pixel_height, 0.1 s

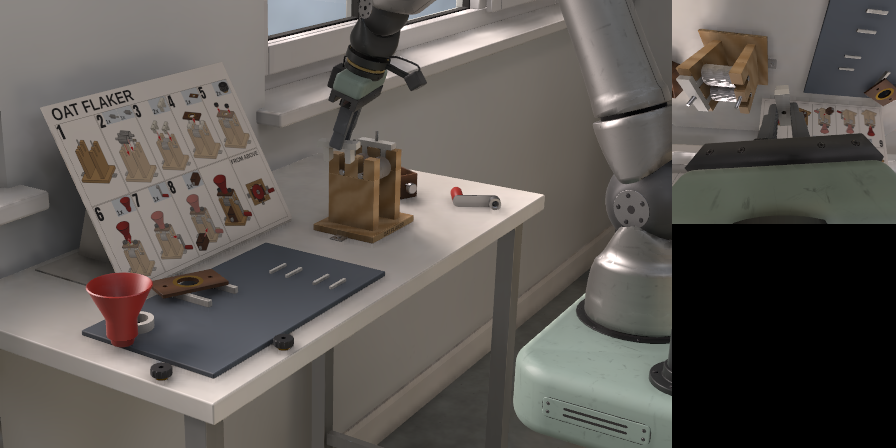R 12 463 1737, -28 95 15, -39 3 -92, 17. Camera 647, 0 33 94, 100 -1 0

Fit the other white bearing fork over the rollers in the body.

R350125194499514502496
